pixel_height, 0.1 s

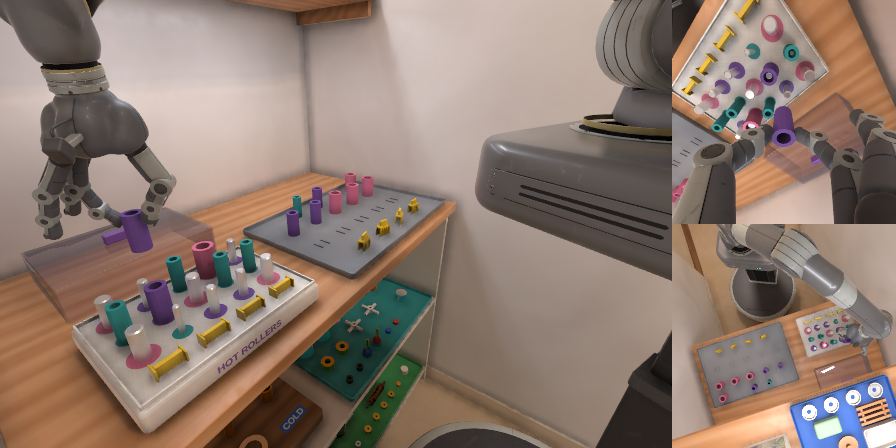R -316 189 451, -5 98 17, -99 -3 -13, 24, tips 0 -25 175, 30 94 176, 0 22 178, -30 98 175. Base. Camera 392, -1 43 90, 100 2 0

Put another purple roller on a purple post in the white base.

R122227185500500500485t500512496i500500500m500480492r500500500 B500500500
